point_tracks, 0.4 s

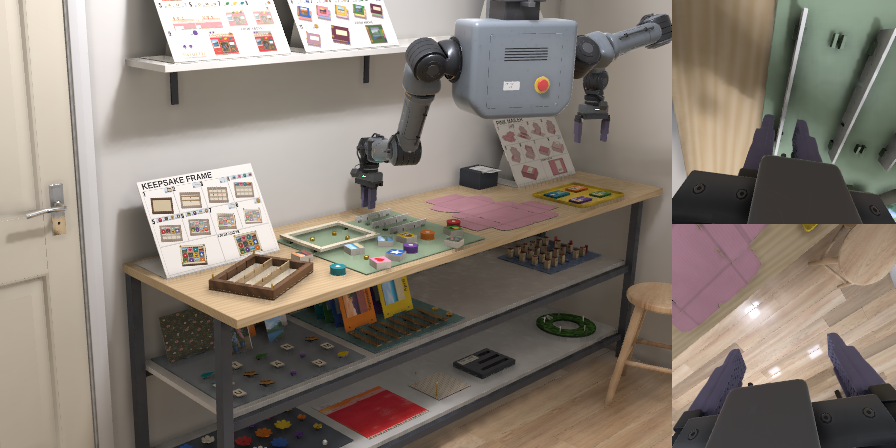R 905 -304 3202, -1 96 28, 96 -7 27, 94. L 116 -70 3225, -1 96 28, 67 22 -71, 24. Base. Camera 908, 1 -96 -28
0: (592.7, 103.8, 3.169)
1: (575.3, 138.2, 3.187)
2: (603.7, 136.8, 3.218)
10: (368.2, 170.7, 3.191)
11: (371.7, 204.7, 3.209)
12: (363.2, 202.2, 3.240)
base: (0.000, 0.000, 0.000)

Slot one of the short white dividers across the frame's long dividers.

0: (592.7, 103.8, 3.169)
1: (575.4, 138.2, 3.187)
2: (603.7, 136.8, 3.218)
10: (369.4, 171.8, 3.197)
11: (372.8, 205.7, 3.215)
12: (364.4, 203.2, 3.246)
